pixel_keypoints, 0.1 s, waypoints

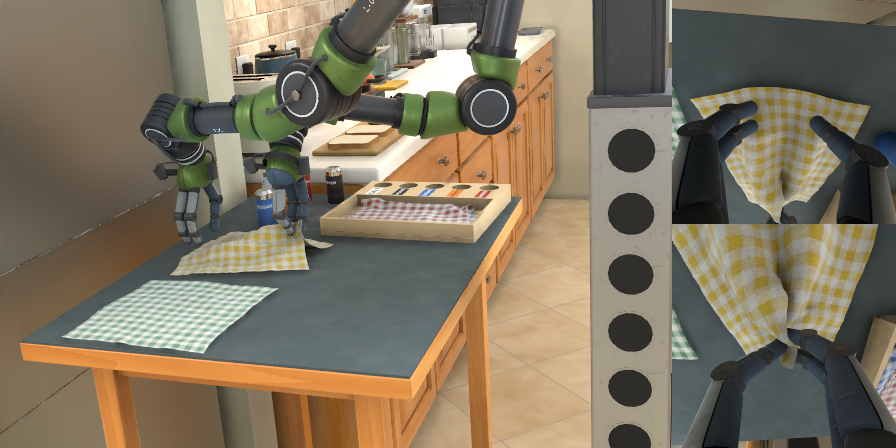R -81 7 1605, 9 95 29, 39 -30 87, 0, tips 0 -5 142, 12 6 145, -12 8 145. L -251 12 1677, 8 95 29, 38 -30 87, 57, tips 0 38 145, 12 -37 147, -12 -36 146. Base. Camera 525, -9 -95 -29

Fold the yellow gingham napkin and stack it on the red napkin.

R447390495452489495456484495t500508497i500493497m500491496 L360416500379499501356518498t500500500i500500500m500500500 B500500500
